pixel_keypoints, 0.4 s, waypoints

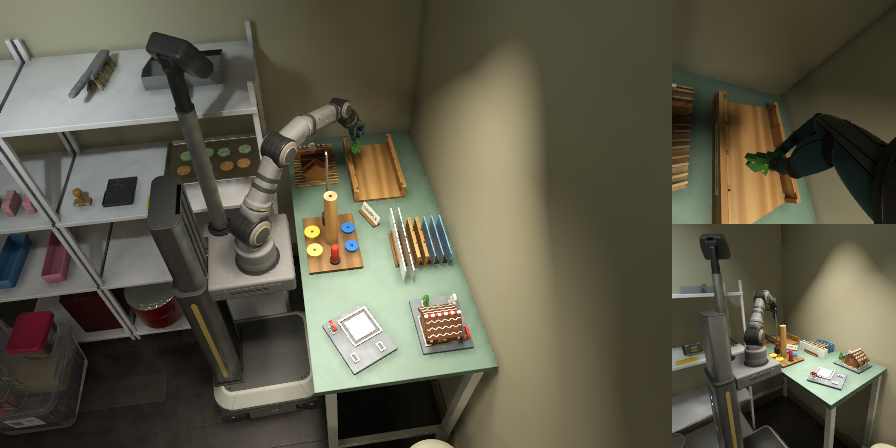R 76 -316 1802, 1 70 71, 67 -53 52, 0, tips 12 31 105, 14 47 106, 6 37 55. Base. Camera 2243, -1 -64 -77

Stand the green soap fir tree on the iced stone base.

R538357456531401457537399454t501509498i500491497m500500500
